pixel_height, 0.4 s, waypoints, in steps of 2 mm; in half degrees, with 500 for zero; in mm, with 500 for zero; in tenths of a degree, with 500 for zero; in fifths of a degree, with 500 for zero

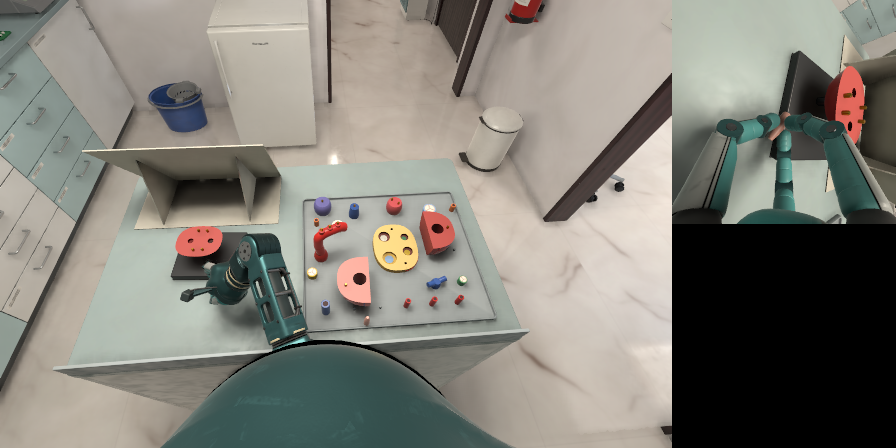R -297 726 351, -58 71 41, 21 -35 91, 10, tips 0 -15 152, 8 5 151, -13 8 153. Base. Head -5 54. Camera 1632, 0 81 58, 100 0 0

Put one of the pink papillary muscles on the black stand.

R232271452501526500499t500501500i502501501m501499499 B500500499 E501500
